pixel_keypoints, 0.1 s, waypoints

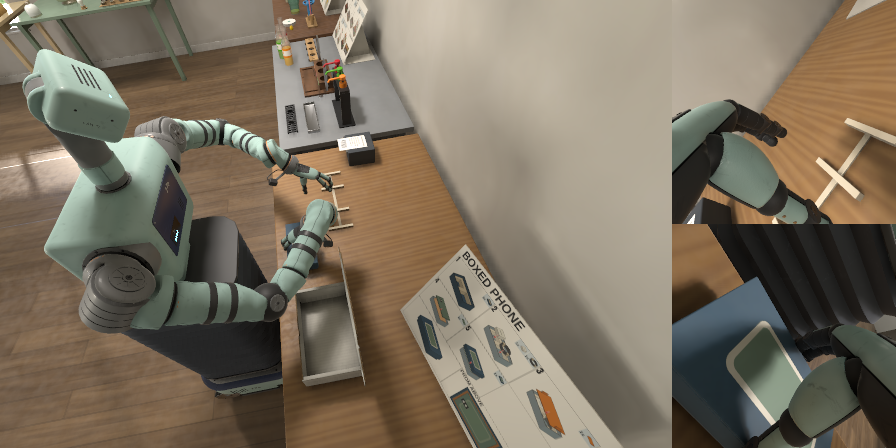R -118 69 1056, 8 39 92, -98 20 0, 81, tips 13 -14 101, 18 93 102, 4 91 105. L -64 -118 1086, 29 59 75, -95 10 29, 78, tips 12 6 105, 18 -84 106, 4 -85 105. Base. Camera 1692, -9 -60 -79

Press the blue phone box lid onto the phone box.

R456506481476522483450529482t499513503i499488504m500492501 L468410499469451498493445501t500500501m500499500 B500500500
